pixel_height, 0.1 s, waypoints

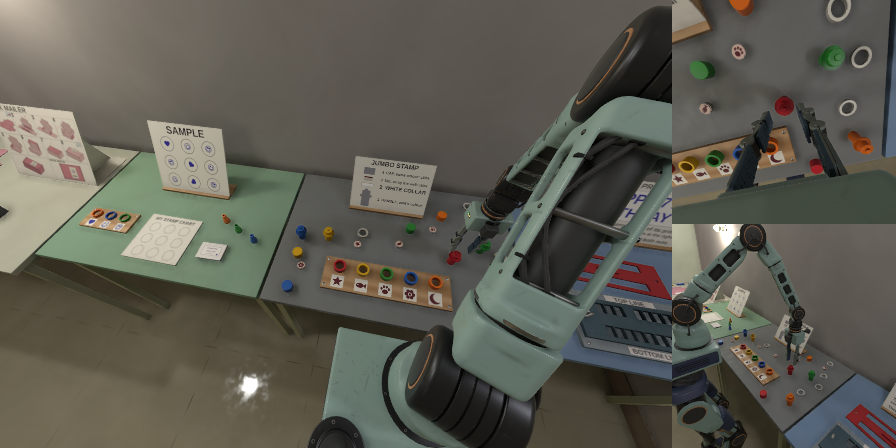R 410 665 388, 0 100 0, 98 0 -19, 44. Base. Camera 772, 0 81 58, 100 0 0

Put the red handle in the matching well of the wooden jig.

R462246104500500500500 B500500500
